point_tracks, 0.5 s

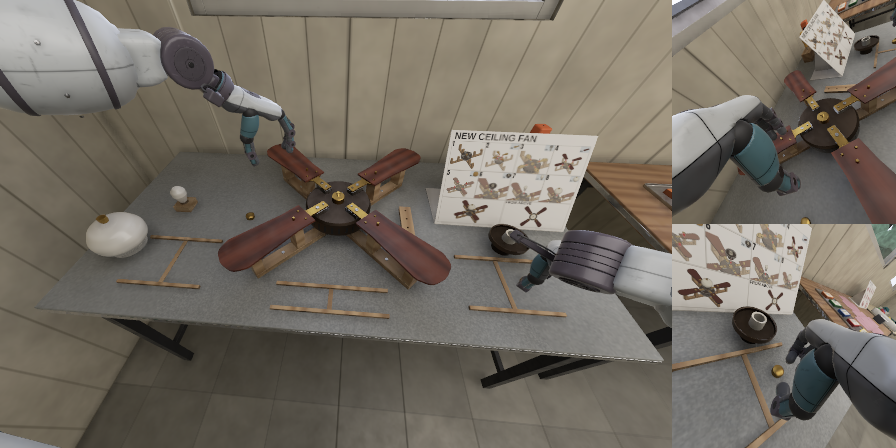R 500 135 615, 3 64 77, 81 -47 36, 23, tips 24 28 133, 25 88 135, 8 55 93. L -169 -189 630, 0 67 75, -76 49 -43, 78, tips 21 -9 153, 30 -107 155, 6 -108 154. Base. Camera 620, 0 -67 -75
0: (563.0, 249.9, 0.523)
1: (526.0, 280.5, 0.607)
2: (534.6, 271.4, 0.623)
3: (0.024, 0.028, 0.133)
4: (0.025, 0.088, 0.135)
5: (0.008, 0.055, 0.093)
10: (259.8, 103.3, 0.540)
11: (253.6, 157.8, 0.608)
12: (286.4, 144.3, 0.651)
13: (0.021, -0.009, 0.153)
14: (0.030, -0.107, 0.155)
15: (0.006, -0.108, 0.154)
base: (0.000, 0.000, 0.000)

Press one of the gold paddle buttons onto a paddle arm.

0: (571.1, 260.5, 0.539)
1: (534.0, 288.7, 0.624)
2: (542.6, 279.6, 0.639)
4: (0.025, 0.088, 0.134)
5: (0.008, 0.055, 0.094)
13: (0.022, -0.009, 0.153)
